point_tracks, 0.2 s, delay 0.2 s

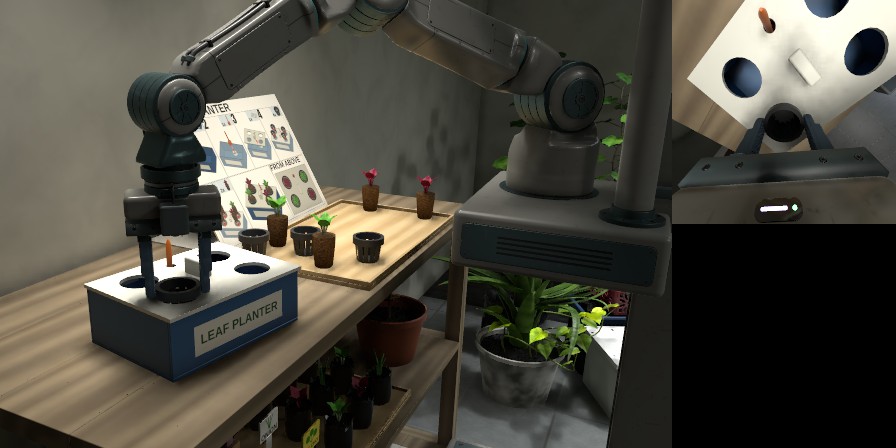R -199 75 809, -1 96 29, 96 -6 26, 55. Base. Camera 404, 1 -96 -28
0: (171.1, 190.0, 0.775)
1: (145.6, 285.7, 0.800)
2: (207.3, 280.3, 0.819)
base: (0.000, 0.000, 0.000)

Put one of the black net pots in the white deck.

0: (171.4, 192.8, 0.776)
1: (140.0, 288.7, 0.799)
2: (213.0, 282.4, 0.822)
